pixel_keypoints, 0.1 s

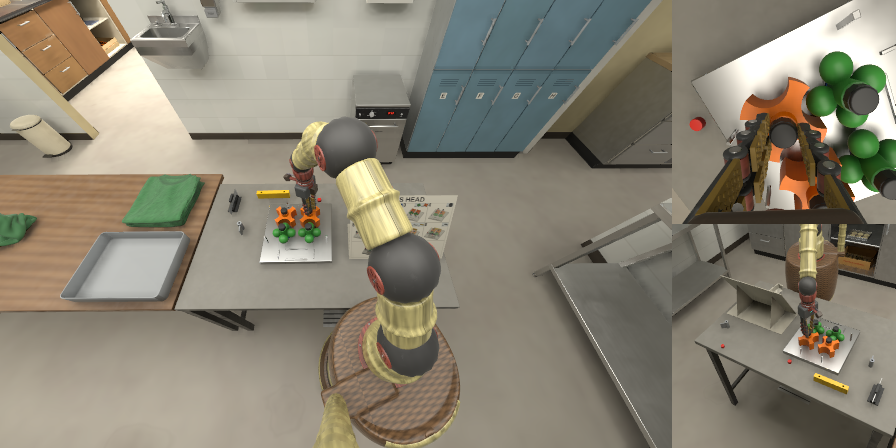R -123 -70 1019, -1 55 84, -36 78 -51, 29. Base. Camera 1738, 0 -55 -84

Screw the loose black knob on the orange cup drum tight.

R470448499476468502469483496 B500500500
